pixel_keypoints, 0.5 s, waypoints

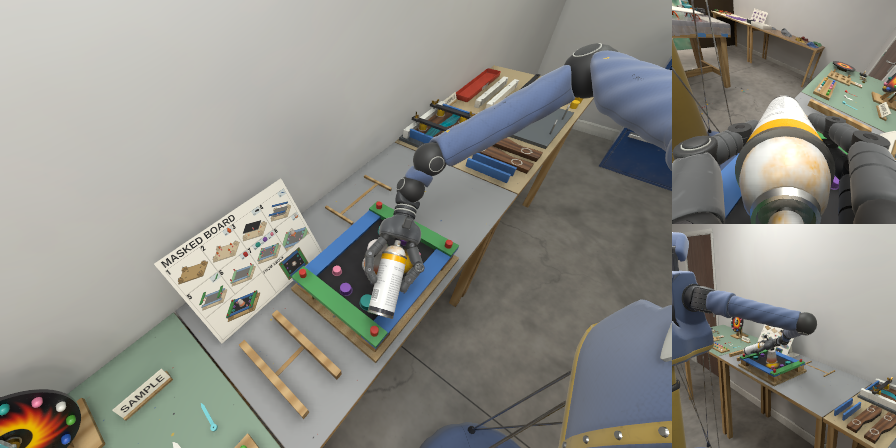R 137 147 827, -28 93 -25, -96 -26 9, 56, tips 0 -41 176, 15 39 178, -15 36 178. Base. Camera 1773, -7 -67 -74

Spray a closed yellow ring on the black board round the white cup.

R553488539553549508531538508t500537487i500473493m500475493 B500499499
